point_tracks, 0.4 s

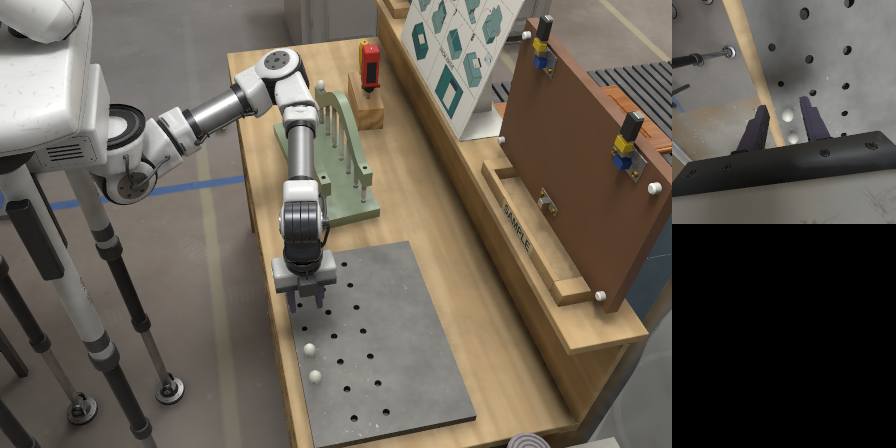R -58 152 1195, 0 69 72, 98 -15 15, 40. Camera 1079, 0 -69 -72
0: (302.5, 261.6, 1.108)
1: (289.2, 304.8, 1.191)
2: (320.2, 299.4, 1.200)

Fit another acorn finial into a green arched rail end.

0: (305.6, 298.8, 1.100)
1: (292.2, 340.0, 1.182)
2: (323.4, 334.3, 1.191)
